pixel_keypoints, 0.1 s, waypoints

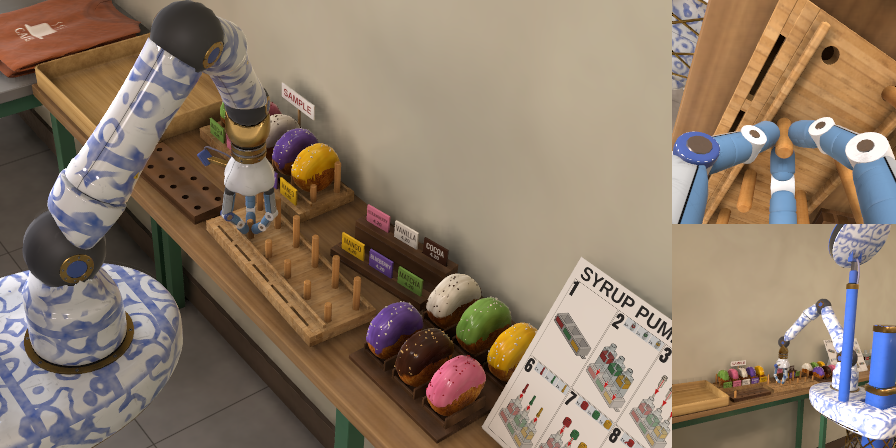R -152 1 1823, -3 79 61, 84 -32 45, 8, tips 0 -12 146, 11 6 146, -10 5 146. Base. Camera 1170, 3 -79 -61

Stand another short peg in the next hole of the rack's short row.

R413417500407503499422494500t500498500i501500501m499501500 B501500500
